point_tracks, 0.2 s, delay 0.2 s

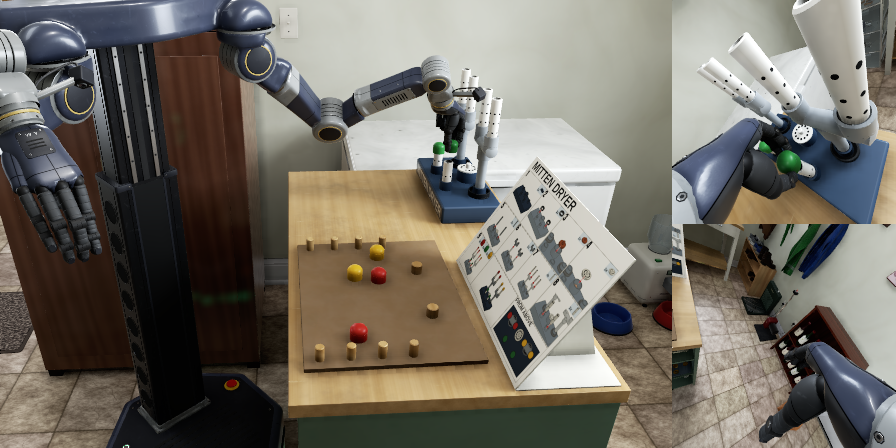R -345 8 783, -1 88 48, 69 35 -63, 96, tips 15 -12 123, 21 106 124, 4 106 125, -13 107 122, -28 104 102. L 304 -211 1588, -1 88 48, -51 41 -76, 26, tips 15 -26 124, 24 -67 125, 7 -67 125, -10 -42 56, -22 -42 51. Base. Camera 756, 1 -88 -48
0: (49.8, 142.7, 0.726)
1: (52.3, 214.1, 0.820)
2: (89.3, 246.2, 0.747)
3: (0.015, -0.012, 0.123)
4: (0.021, 0.106, 0.124)
5: (0.004, 0.106, 0.125)
6: (-0.013, 0.107, 0.122)
7: (-0.028, 0.104, 0.102)
10: (454.8, 98.8, 1.531)
11: (447.0, 145.9, 1.571)
12: (453.4, 140.6, 1.606)
13: (0.015, -0.026, 0.124)
14: (0.024, -0.067, 0.125)
15: (0.007, -0.067, 0.125)
16: (-0.010, -0.042, 0.056)
17: (-0.022, -0.042, 0.051)
base: (0.000, 0.000, 0.000)

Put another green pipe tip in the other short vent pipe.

0: (49.4, 142.7, 0.725)
1: (52.1, 214.0, 0.820)
2: (89.1, 246.2, 0.747)
10: (455.0, 97.5, 1.537)
11: (448.3, 143.6, 1.582)
12: (452.5, 140.0, 1.606)
13: (0.016, -0.040, 0.121)
14: (0.023, -0.060, 0.123)
15: (0.006, -0.060, 0.123)
17: (-0.021, -0.041, 0.051)
